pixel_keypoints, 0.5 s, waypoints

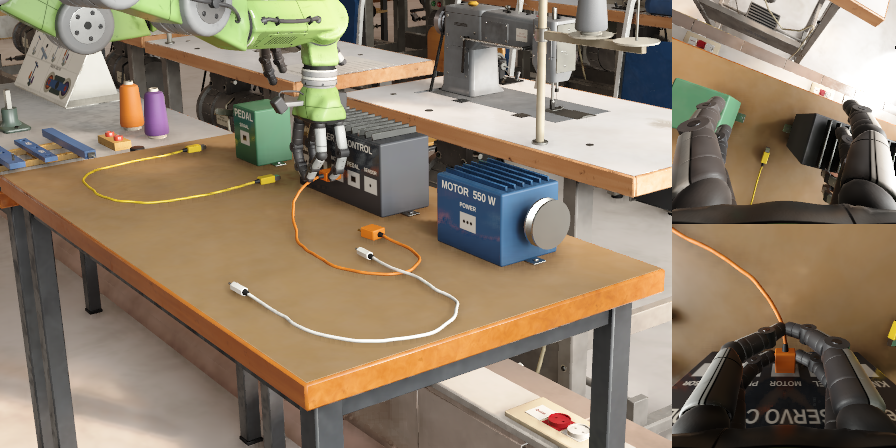R -32 -87 1905, -2 96 27, -57 -24 79, 0, tips 18 -4 145, 18 7 146, -18 19 146, -18 -17 146. L -57 -287 2076, 47 72 52, 75 0 -66, 126, tips 18 74 147, 18 -74 147, -18 -74 147, -18 74 147. Base. Camera 573, -3 -95 -31

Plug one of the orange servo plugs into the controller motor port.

R482318500490427493472417507t500478501i500517500m500507501r500492502 L437190500498263500441274500 B500500500
